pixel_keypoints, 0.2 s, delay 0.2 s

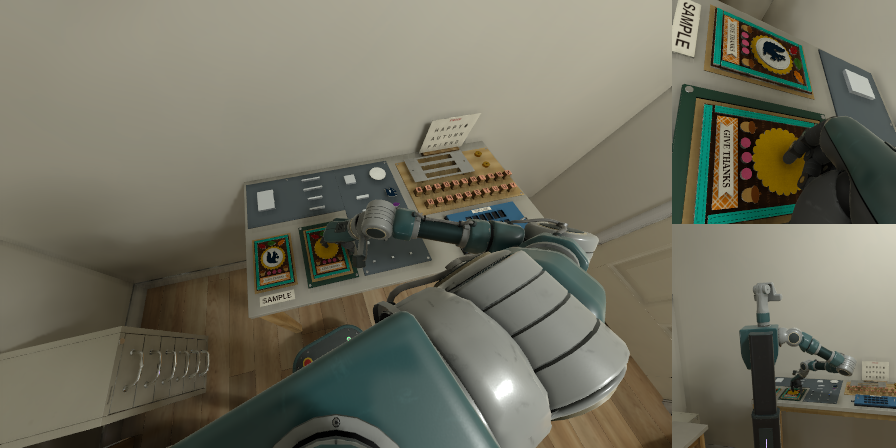R 6 76 696, 6 50 86, -95 -24 20, 43, tips 15 7 125, 14 86 126, 6 43 74, -10 40 66, -21 39 59. Base. Head -28 60. Camera 667, 0 -49 -87

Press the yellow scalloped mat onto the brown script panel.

R498507502512540498490531503t500500500i501502500m500500499l500500500 B500500500
